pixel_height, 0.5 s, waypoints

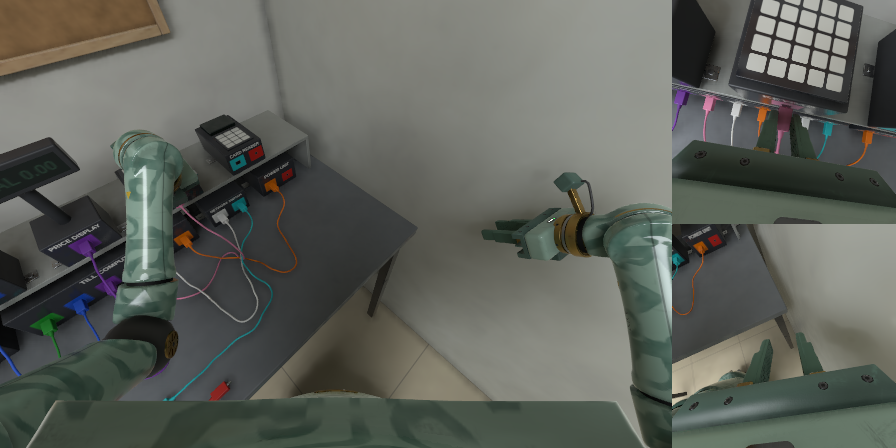R 330 434 311, -36 73 58, 85 -1 53, 34. L -377 448 410, -37 86 36, 70 0 71, 18. Base. Head 0 53. Camera 629, 0 80 60, 100 0 0

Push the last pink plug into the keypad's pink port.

R494229194500500500500 L172196179501500501482 B500500500
